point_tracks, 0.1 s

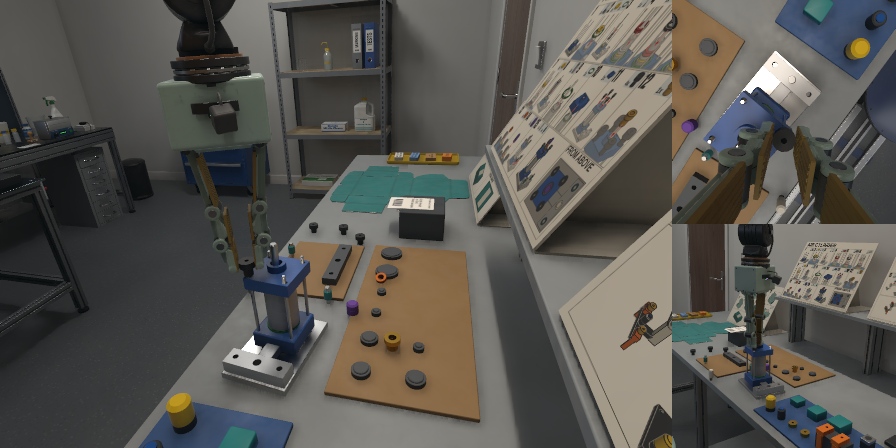R -134 41 558, 6 91 41, -98 13 -15, 24. Camera 1248, -5 -91 -42
0: (229.9, 172.3, 0.509)
1: (259.1, 248.9, 0.562)
2: (228.7, 253.2, 0.555)

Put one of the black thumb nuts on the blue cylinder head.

0: (229.5, 172.3, 0.508)
1: (255.2, 251.3, 0.555)
2: (233.2, 250.5, 0.561)
